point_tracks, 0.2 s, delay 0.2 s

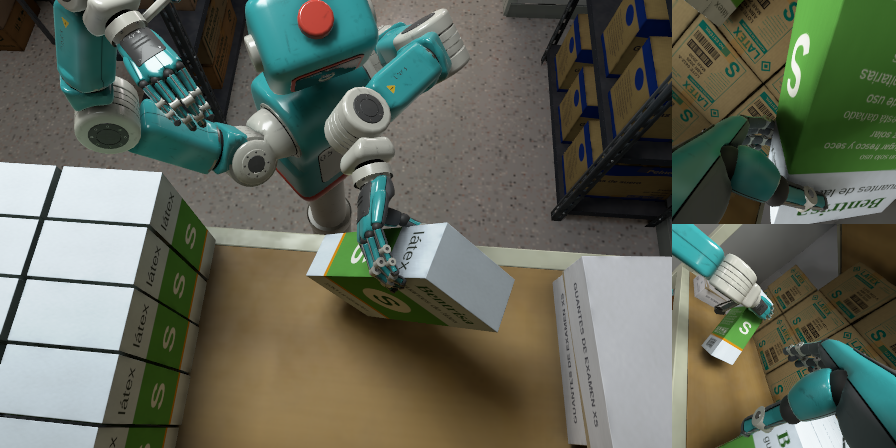R -161 -134 573, 33 65 69, 54 46 -70, 63, tips 10 -8 81, 14 69 82, 3 70 83, -8 70 80, -19 69 68. L 81 38 542, 76 65 -4, 61 -70 37, 63, tips 10 7 81, 15 -68 82, 3 -64 83, -8 -65 81, -19 -66 69. Camera 731, -5 -37 -93
0: (126.0, 3.0, 0.491)
1: (179.4, 93.3, 0.602)
2: (205.4, 115.5, 0.544)
3: (0.010, -0.008, 0.081)
4: (0.014, 0.069, 0.082)
5: (0.003, 0.070, 0.083)
6: (-0.008, 0.070, 0.080)
7: (-0.019, 0.069, 0.068)
10: (325.3, 185.7, 0.546)
11: (432.7, 230.9, 0.557)
12: (389.2, 287.7, 0.526)
13: (0.010, 0.007, 0.081)
14: (0.015, -0.068, 0.082)
15: (0.003, -0.064, 0.083)
16: (-0.008, -0.065, 0.081)
17: (-0.019, -0.066, 0.069)

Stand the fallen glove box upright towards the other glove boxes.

0: (125.1, 3.5, 0.491)
1: (178.7, 93.7, 0.602)
2: (204.6, 116.0, 0.544)
10: (309.3, 176.8, 0.565)
11: (400.0, 245.2, 0.546)
12: (349.1, 280.9, 0.528)
13: (0.008, -0.015, 0.083)
14: (0.014, -0.054, 0.084)
15: (0.003, -0.057, 0.083)
16: (-0.008, -0.057, 0.082)
